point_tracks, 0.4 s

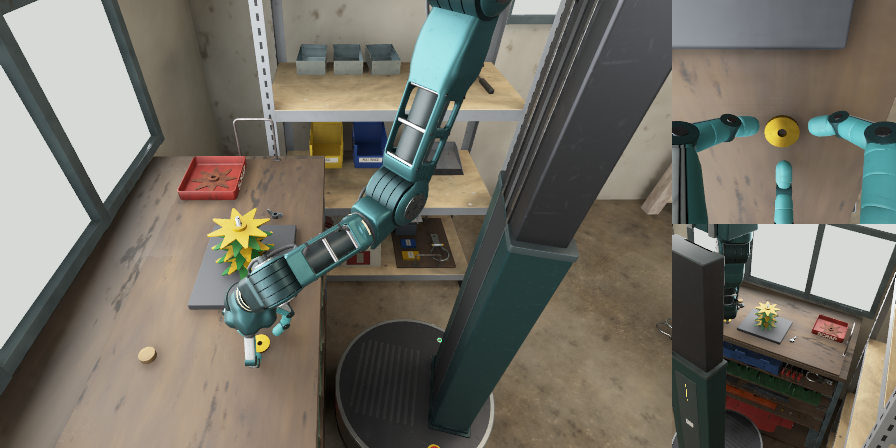R -153 235 765, 0 74 68, 87 33 -36, 57, tips 0 -37 143, 32 18 142, -32 18 143. Base. Camera 1518, 0 -74 -67
0: (249.8, 304.6, 0.683)
1: (244.1, 331.5, 0.779)
2: (274.6, 348.4, 0.751)
3: (0.000, -0.037, 0.143)
4: (0.032, 0.018, 0.142)
5: (-0.032, 0.018, 0.143)
base: (0.000, 0.000, 0.000)

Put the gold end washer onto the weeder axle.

0: (250.9, 307.8, 0.692)
1: (246.3, 335.5, 0.785)
2: (273.1, 350.4, 0.760)
3: (0.000, -0.032, 0.136)
4: (0.028, 0.016, 0.136)
5: (-0.028, 0.016, 0.137)
